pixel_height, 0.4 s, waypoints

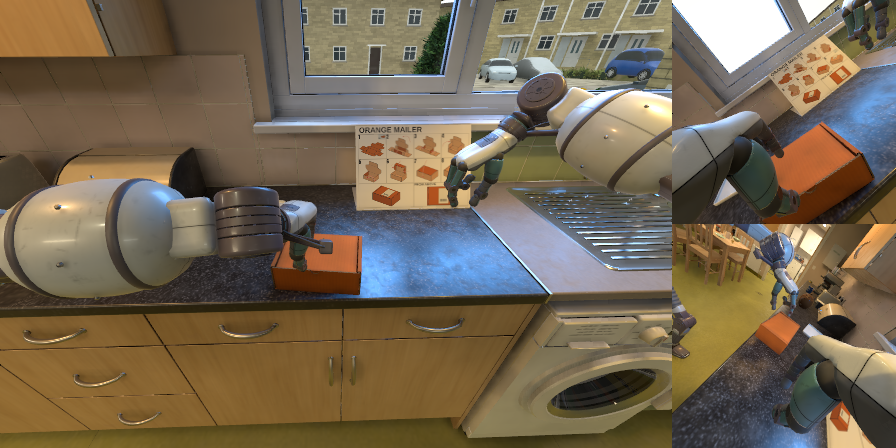R 321 312 570, -1 100 0, -100 -1 -4, 15, tips 21 33 153, 23 83 155, 9 54 93. L -68 368 447, 3 96 28, -14 28 -95, 39, tips 22 -18 153, 21 -99 155, 9 -54 93. Base. Head 0 34. Camera 490, 0 56 83, 100 0 0

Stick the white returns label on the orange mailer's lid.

R462198179500500499501t500500500i499500500m500500500 L251231176517493499499t499500500i500501500m500500500 B500500500 E499500
